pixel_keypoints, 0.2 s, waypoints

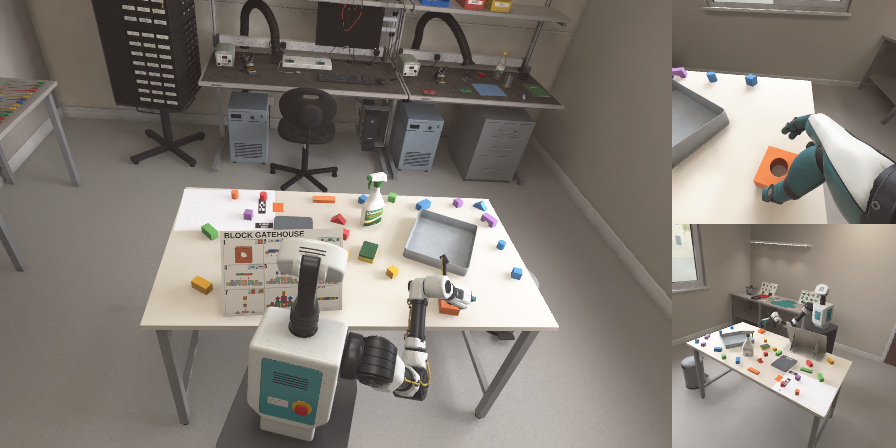R 431 261 1610, -2 29 96, 99 15 -2, 86, tips 15 -4 124, 24 97 125, 6 97 125, -10 40 66, -22 40 60. Base. Camera 1256, 10 -77 -63

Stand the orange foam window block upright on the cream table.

R625598501600600501631607501t500500500m500500500l500500500 B500500500
